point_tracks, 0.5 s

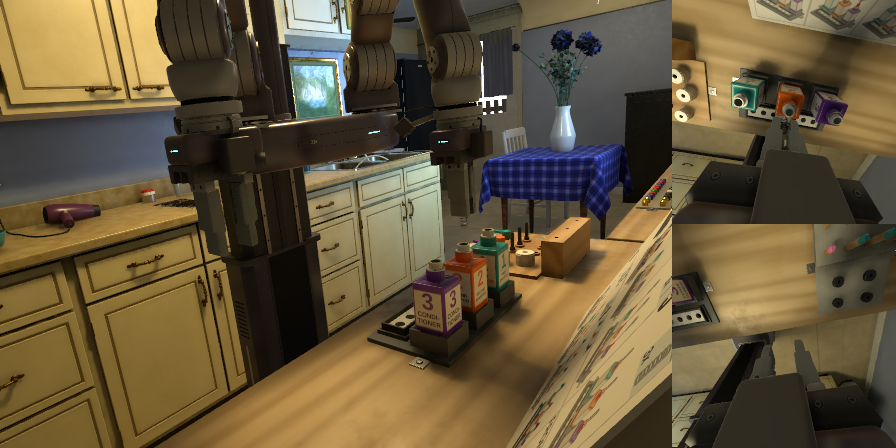R -120 18 502, 11 96 24, -67 25 -70, 30. L 199 -27 682, 13 96 23, -66 26 -70, 11. Base. Camera 347, -11 -97 -23
0: (212.6, 132.8, 0.473)
1: (248.9, 232.5, 0.519)
2: (212.5, 244.5, 0.485)
10: (457.5, 128.3, 0.654)
11: (457.7, 208.3, 0.671)
12: (466.7, 203.8, 0.693)
base: (0.000, 0.000, 0.000)

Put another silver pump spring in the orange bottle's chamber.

0: (213.1, 132.6, 0.474)
1: (249.3, 232.3, 0.520)
2: (212.9, 244.2, 0.485)
10: (456.1, 139.1, 0.651)
11: (456.1, 219.2, 0.668)
12: (464.6, 214.8, 0.688)
